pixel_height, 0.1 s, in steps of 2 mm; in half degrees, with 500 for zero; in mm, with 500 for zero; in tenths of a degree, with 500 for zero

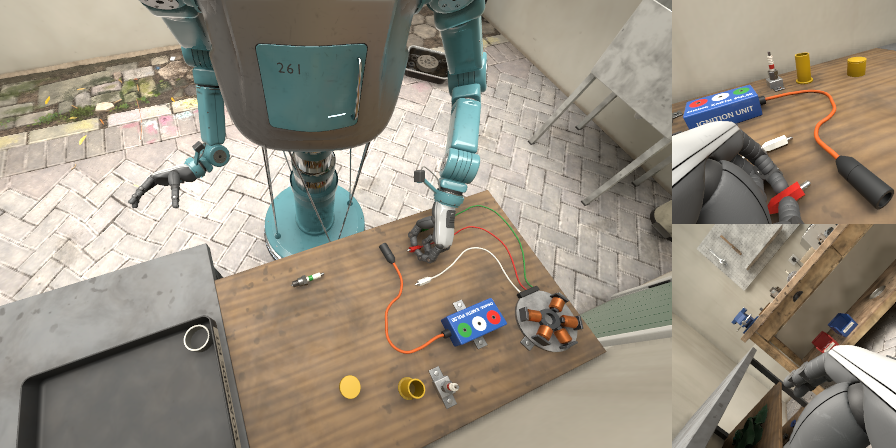R -453 716 437, -9 -1 -100, -99 7 9, 96, tips 15 -12 123, 21 106 124, 4 106 125. L 221 677 295, -49 85 -16, -32 0 95, 0, tips 19 -36 106, 18 -57 108, 6 -44 65. Base. Camera 1460, 4 88 47, 100 -5 0

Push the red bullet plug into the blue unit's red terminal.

R154202372 L416248401500501495500t501482489i504518488m500499499 B500500500
